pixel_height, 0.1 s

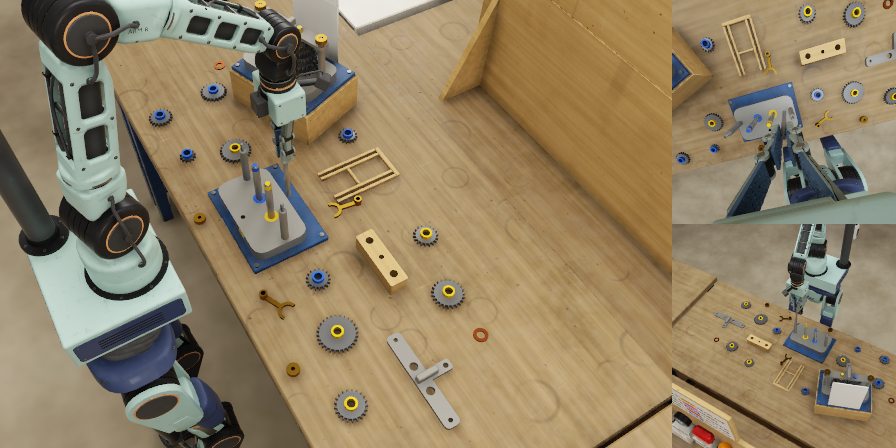R -97 1003 891, 0 100 0, 50 0 -87, 9. Base. Camera 1301, 0 81 58, 100 0 0

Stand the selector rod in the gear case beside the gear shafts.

R259139307500499501492 B500500500
